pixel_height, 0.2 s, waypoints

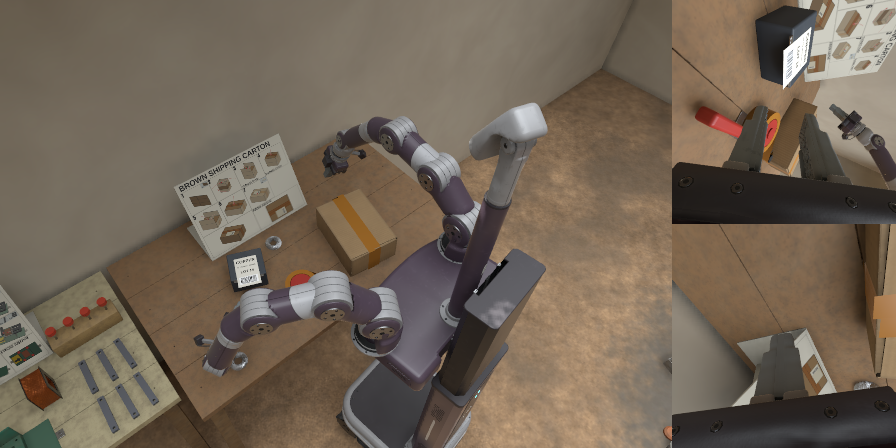R -40 1341 1295, -31 93 20, 36 31 -88, 0. L -293 1350 734, 12 43 89, 4 -90 43, 34. Base. Camera 1494, -1 78 62, 100 1 0

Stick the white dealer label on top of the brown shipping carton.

R327173155500500499500 L241311144500499500500 B512490453
